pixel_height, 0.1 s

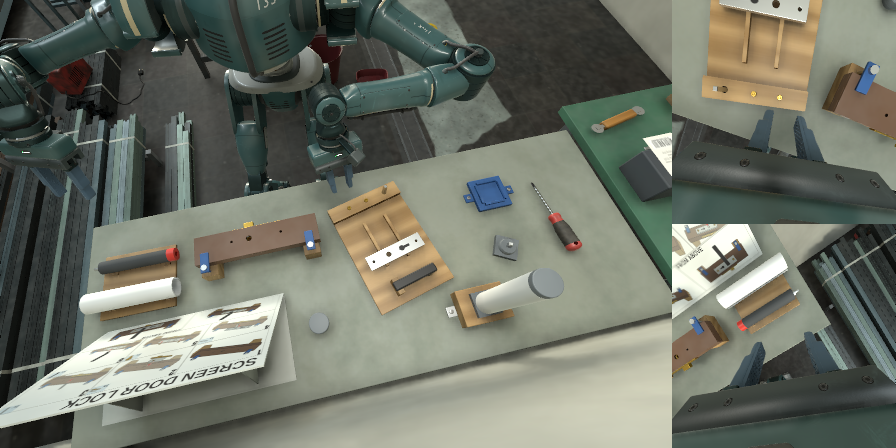R -559 527 301, -4 93 -37, -99 0 12, 56. L -9 635 368, 11 96 -28, -93 0 -38, 30. Base. Camera 740, -3 92 38, 100 3 0

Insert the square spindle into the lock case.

R072190213500500500500 L362180101500496500500 B500500500
